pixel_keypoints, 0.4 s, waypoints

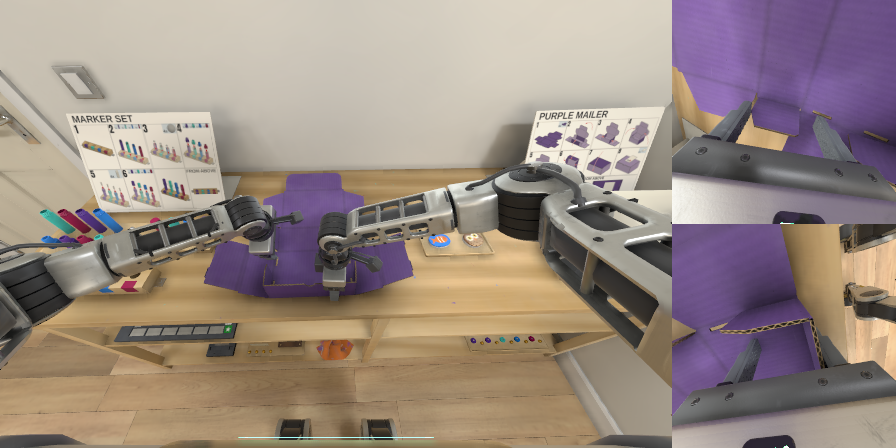R -2 149 575, 0 64 77, -5 77 -64, 68. L -172 43 619, -2 28 96, 3 96 -27, 87. Base. Head 0 49. Camera 1342, 0 -66 -75

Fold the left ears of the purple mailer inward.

R499552526500565523498616513 L423484495432552439438497499
